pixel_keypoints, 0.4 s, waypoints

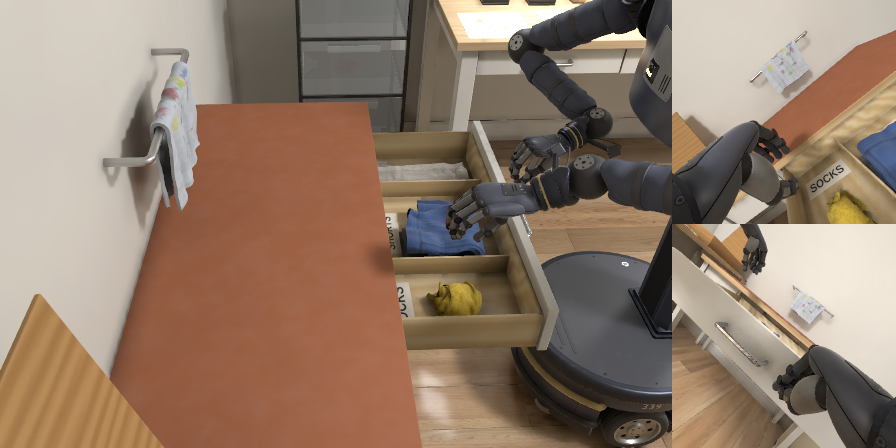R 437 -100 1504, -51 78 37, -77 -23 -59, 0, tips 13 48 121, 23 49 125, 3 50 125, -13 51 121, -28 52 110. L 233 11 1138, -42 69 59, 90 36 23, 36, tips 15 -22 124, 21 -72 125, 4 -72 125, -12 -72 122, -28 -74 109. Base. Camera 1550, 0 -77 -63

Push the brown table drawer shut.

R714384515678443506674439506t499495501i501502501m500502501r500500500l500500500 L668434500t500500500i500500500m499500500r500500500l500500500 B500500500
